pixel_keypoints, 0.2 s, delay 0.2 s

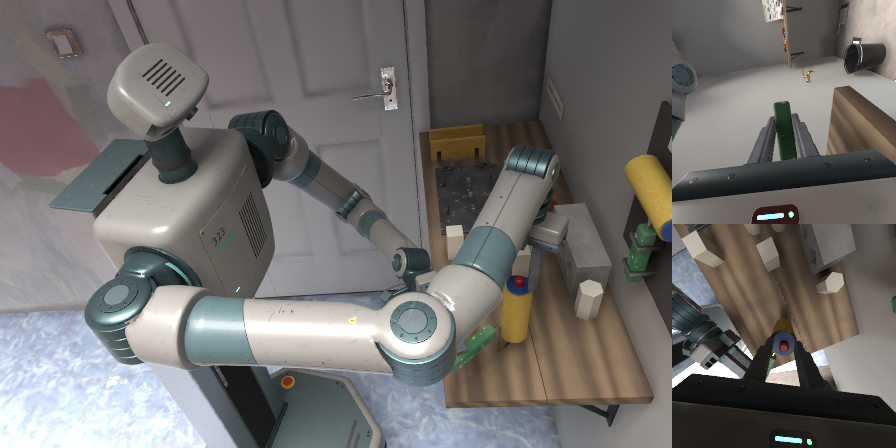R 349 104 1000, 17 73 66, 79 30 -53, 39. L 238 249 1011, 25 62 -74, 16 73 66, 29. Base. Camera 997, -16 -72 -67

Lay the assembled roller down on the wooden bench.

R687502488666563491699581487 L597623500622701496622683503 B500500500
